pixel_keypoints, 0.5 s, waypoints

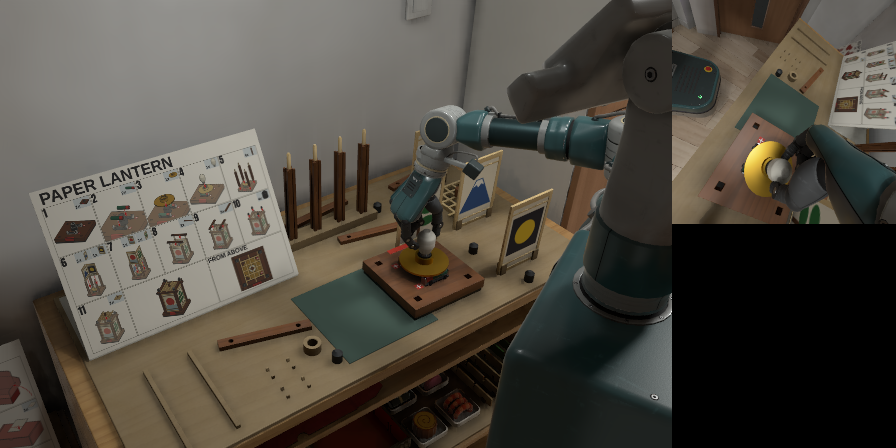R 169 26 1281, 31 68 66, -84 53 -15, 18, tips 15 24 124, 14 70 125, 6 43 64, -10 41 57, -22 41 52. Base. Camera 881, 0 -82 -58

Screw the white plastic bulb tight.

R573433529594518494583518509t502519495i503480495m500501498r500501499l500500500 B500500500
